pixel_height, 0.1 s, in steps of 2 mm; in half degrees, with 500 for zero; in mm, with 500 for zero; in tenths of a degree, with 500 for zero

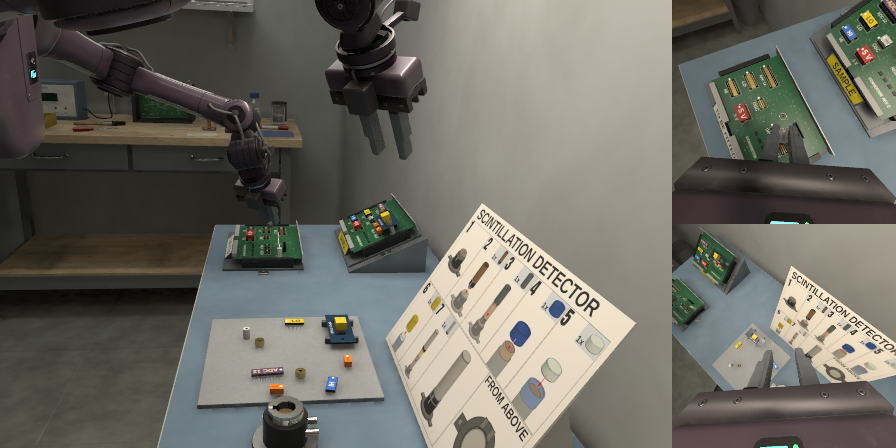R 78 129 715, 30 87 40, 80 -1 -60, 31. L -139 416 1259, 20 86 47, 92 -1 -39, 11. Base. Camera 1321, 1 32 95, 100 -4 0

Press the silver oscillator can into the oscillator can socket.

R390145596500500500500 L268216451501482501489 B500500500
